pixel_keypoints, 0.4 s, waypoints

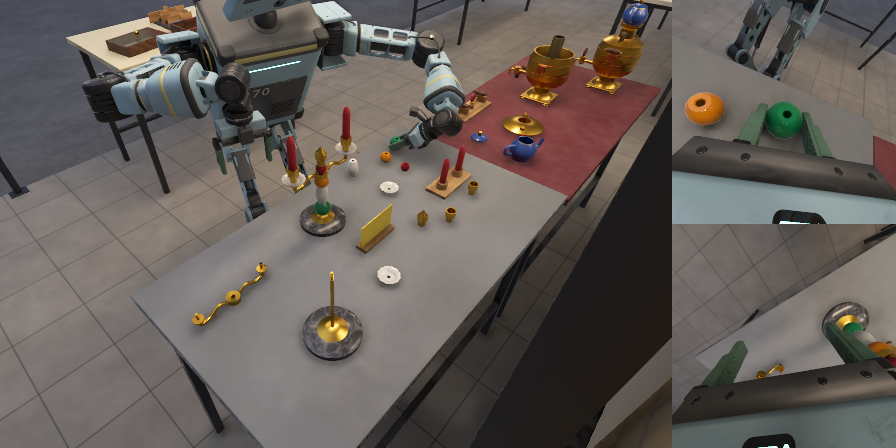R -227 -157 1062, 0 73 68, 88 -33 36, 110. L 210 -283 1462, -68 17 71, 51 -59 63, 46. Base. Camera 1565, 0 -73 -68

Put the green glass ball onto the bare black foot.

R403343500 L588358495562369493556380497
